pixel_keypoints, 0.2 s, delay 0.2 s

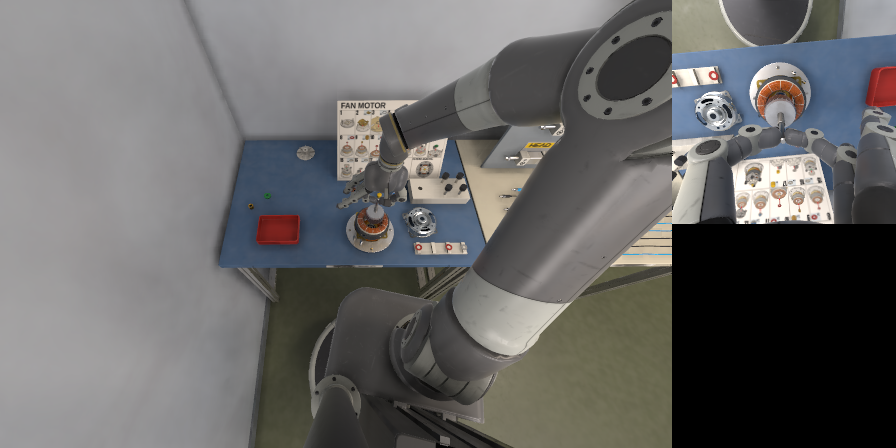R 124 -68 793, -4 46 89, -99 -13 2, 1, tips 0 -15 158, 30 108 171, 0 9 160, -30 95 176. Base. Camera 873, 0 -47 -88

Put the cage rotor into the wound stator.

R547432512541468511537468510t500511493i500501500m500480487r500500500
